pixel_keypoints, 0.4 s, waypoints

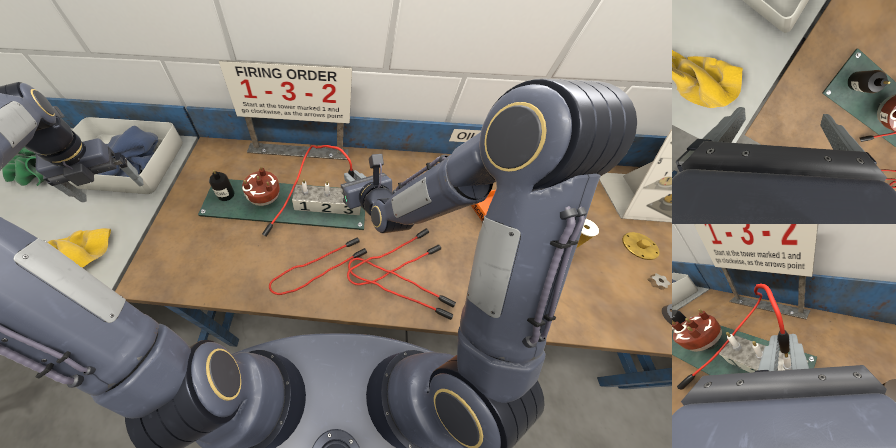R 42 -124 741, -32 -48 82, 94 -29 20, 15. L -517 -83 644, -6 43 90, 92 -33 22, 110. Base. Head 0 56. Camera 700, 0 -55 -83

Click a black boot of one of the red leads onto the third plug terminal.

R533463524511436522518434518 L233393500 B500500500
